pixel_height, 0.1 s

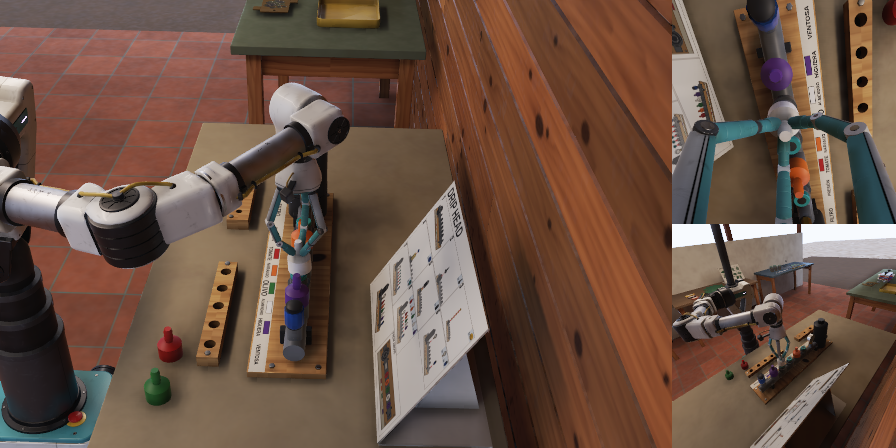R -51 861 1172, 0 100 0, -74 0 67, 9, tips 0 -10 197, 10 6 198, -10 5 198. Base. Camera 1024, 1 56 83, 100 -2 0

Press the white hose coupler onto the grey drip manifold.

R298248162501500501513t500518492i469486484m530485485 B500500500
